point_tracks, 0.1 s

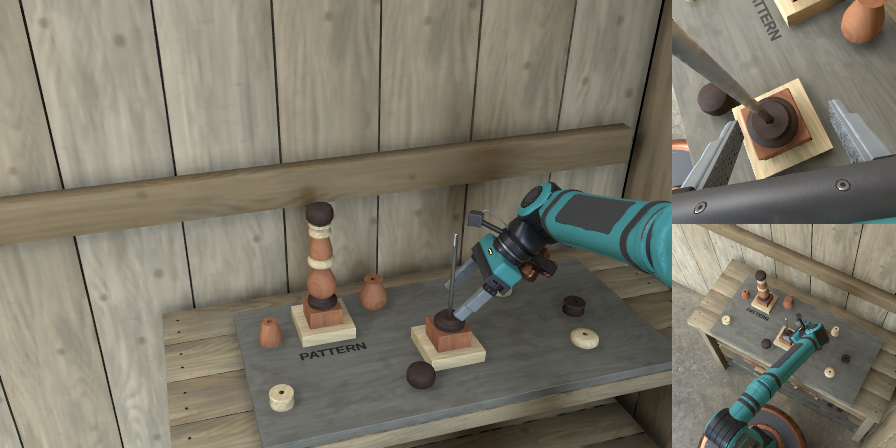R 220 134 1215, -64 68 35, -3 -48 88, 80. Camera 1602, -2 -88 -48
0: (504.6, 252.8, 1.174)
1: (461.7, 313.6, 1.172)
2: (451.3, 281.9, 1.259)

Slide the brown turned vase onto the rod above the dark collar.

0: (501.6, 235.5, 1.222)
1: (459.1, 292.4, 1.214)
2: (446.7, 263.4, 1.301)
